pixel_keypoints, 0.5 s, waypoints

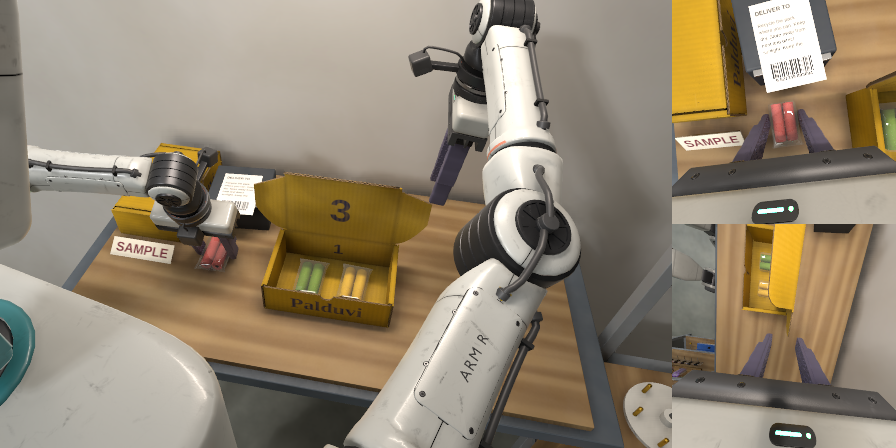R 162 -60 754, -14 69 71, 17 -69 71, 44. L -226 47 909, 1 42 91, 99 12 -7, 53. Base. Camera 1517, 4 -71 -71

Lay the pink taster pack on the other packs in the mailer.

L381470411415521422378513422 B500500500
